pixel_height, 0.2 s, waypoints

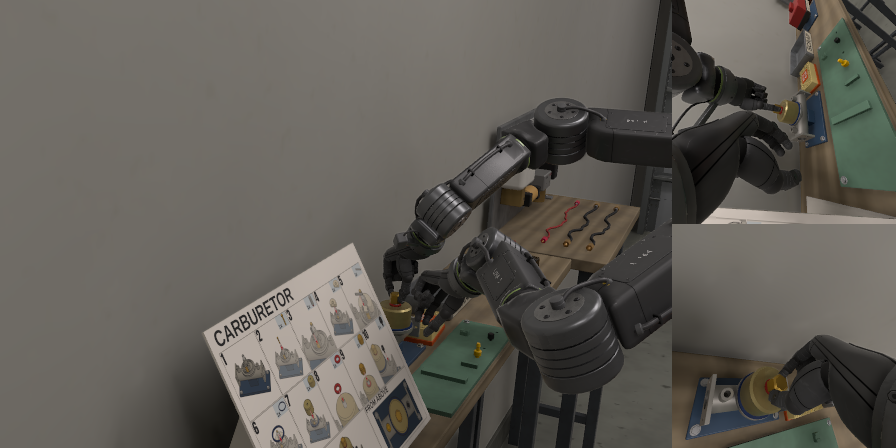R 136 545 1500, 0 100 -1, -50 1 87, 8, tips 12 25 104, 13 54 105, 6 37 54, -8 33 49, -18 33 45. L 172 533 1340, -45 89 7, 13 14 -98, 26, tips 12 -20 104, 20 -59 105, 5 -59 105, -8 -34 55, -18 -33 50. Base. Camera 661, 1 27 96, 100 -5 0

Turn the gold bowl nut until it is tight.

R396293117501438499506t501495500i500505500m500500501r500500501l500500501 L426322129500500500499t500500500i500500500m500500500r500501500l500500499 B500500500
